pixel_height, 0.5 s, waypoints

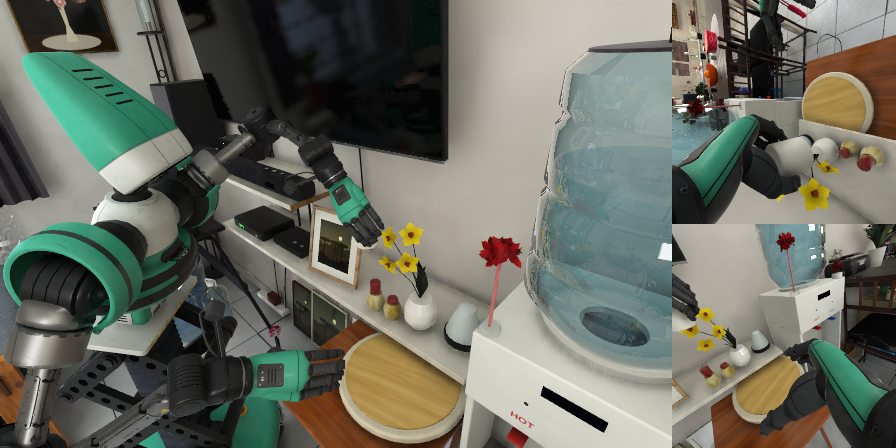R -88 499 464, 27 62 74, 96 -13 -25, 96, tips 15 -12 123, 21 106 124, 4 106 125, -13 107 122, -28 104 102. L 42 387 723, 52 80 29, -14 -26 96, 50, tips 15 -13 125, 21 -80 126, 4 -76 126, -12 -70 122, -27 -72 109. Camera 689, -3 45 89, 100 8 0

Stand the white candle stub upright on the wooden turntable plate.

R308354190500500500500t500500500m500500500r500500500 L380283198499520502485t502474495i500518497m500509498l500500500
